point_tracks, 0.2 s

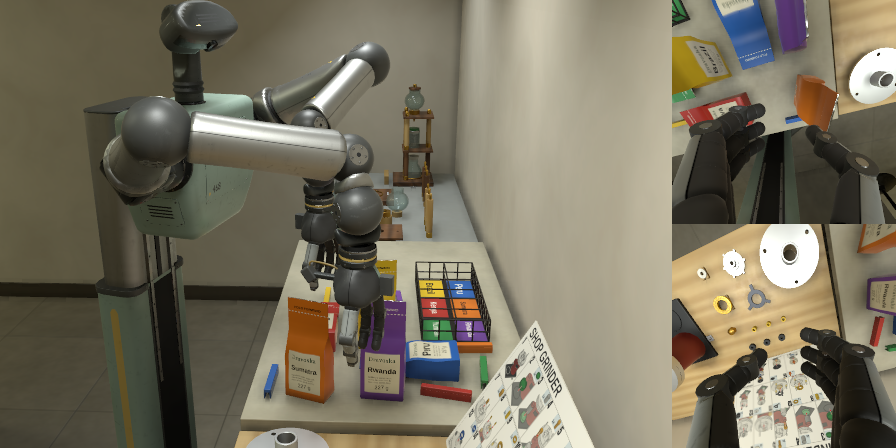R 35 199 1135, 1 95 32, 33 -31 89, 38, tips 0 -29 145, 23 27 147, 0 27 147, -23 27 147. L -31 109 1464, 1 95 32, -40 30 -87, 47, tips 0 35 144, 23 -30 146, 0 -30 146, -23 -30 146. Base. Camera 821, -1 -95 -32
0: (356.7, 277.7, 1.096)
1: (351.2, 354.5, 1.110)
2: (361.9, 337.8, 1.161)
3: (0.000, -0.029, 0.145)
4: (0.023, 0.027, 0.147)
5: (0.000, 0.027, 0.147)
6: (-0.023, 0.027, 0.147)
10: (319.0, 220.7, 1.425)
11: (313.3, 281.1, 1.435)
12: (326.6, 269.5, 1.493)
13: (0.000, 0.035, 0.144)
14: (0.023, -0.030, 0.146)
15: (0.000, -0.030, 0.146)
16: (-0.023, -0.030, 0.146)
base: (0.000, 0.000, 0.000)

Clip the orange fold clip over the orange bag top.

0: (356.5, 277.9, 1.096)
1: (351.0, 354.8, 1.109)
2: (361.9, 337.9, 1.161)
10: (316.9, 226.0, 1.421)
11: (311.7, 286.2, 1.432)
12: (324.2, 275.1, 1.487)
13: (0.000, 0.032, 0.145)
14: (0.023, -0.027, 0.147)
15: (0.000, -0.027, 0.147)
16: (-0.023, -0.027, 0.147)
